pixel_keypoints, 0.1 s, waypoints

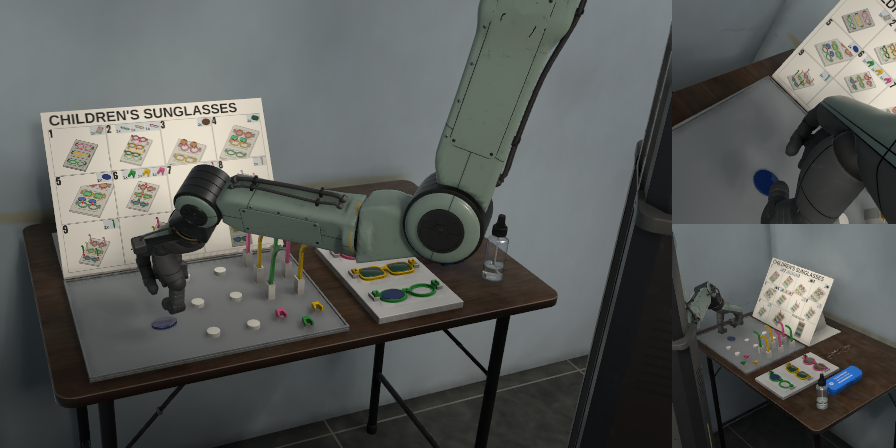R -281 126 1267, -5 90 43, -58 -38 72, 22, tips 22 28 129, 23 85 130, 8 53 90, -13 48 80. Base. Camera 722, 6 -90 -43

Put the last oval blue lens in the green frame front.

R326529506333635507324619504t500500500i500500500m500500500r500500500 B500500500
